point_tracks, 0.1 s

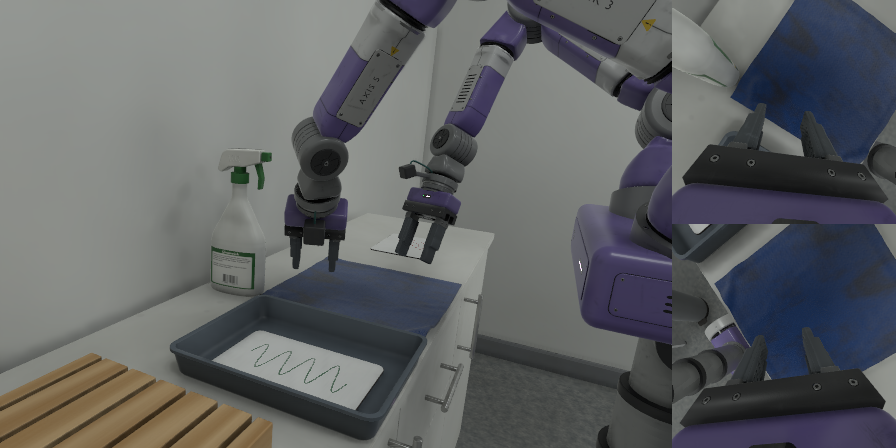R 151 55 886, -36 93 -9, -67 -19 72, 50. L -37 62 790, -6 75 66, 100 8 0, 50. Camera 338, 7 -97 -23
0: (434.7, 193.9, 0.897)
1: (428.3, 256.0, 0.861)
2: (399.4, 247.5, 0.911)
10: (315.9, 204.8, 0.710)
11: (333.9, 260.7, 0.790)
12: (293.0, 257.4, 0.790)

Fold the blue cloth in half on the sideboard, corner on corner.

0: (426.3, 192.0, 0.957)
1: (423.9, 250.2, 0.919)
2: (394.1, 243.0, 0.962)
10: (319.7, 210.4, 0.698)
11: (342.0, 268.0, 0.772)
12: (301.1, 262.8, 0.782)
